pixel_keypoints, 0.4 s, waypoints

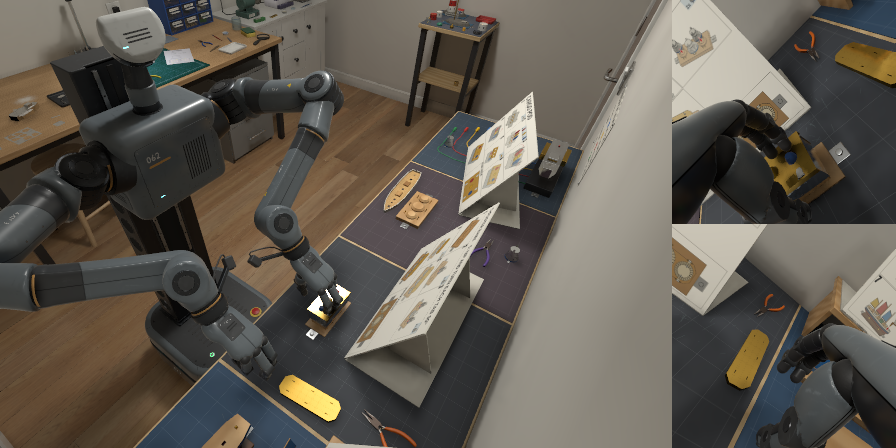R -167 264 773, -2 72 69, 83 40 -39, 60, tips 17 9 124, 27 85 125, 6 85 125, -13 40 66. L -47 180 935, 2 67 74, -81 -42 40, 58, tips 17 -9 124, 27 -82 125, 6 -85 125, -13 -40 67. Base. Camera 1658, 3 -72 -70

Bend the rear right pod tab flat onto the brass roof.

R407649500402683499430712502t500500500i500500500m500500500r500500500 L477566499468598498491620502t500499500i500501500m500500500r500499500 B500500500
